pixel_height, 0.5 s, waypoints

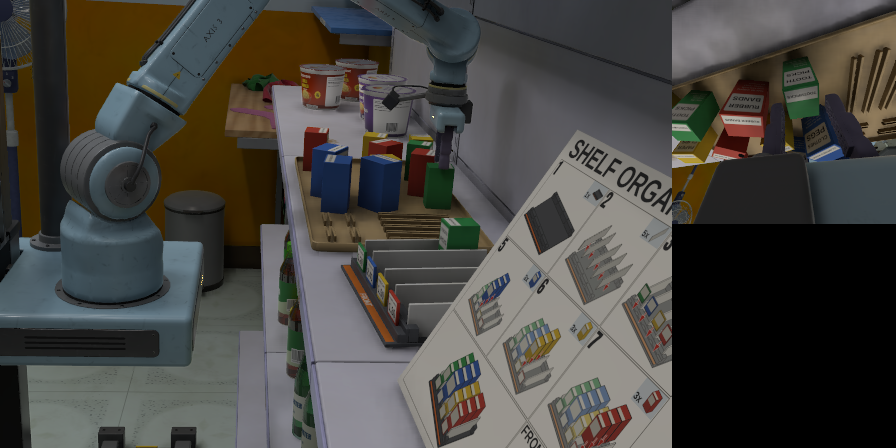R 197 324 1392, 0 100 0, 2 0 -100, 41. Base. Camera 413, 2 31 95, 100 -6 0

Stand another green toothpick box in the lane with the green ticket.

R439160079500500500492 B500500500
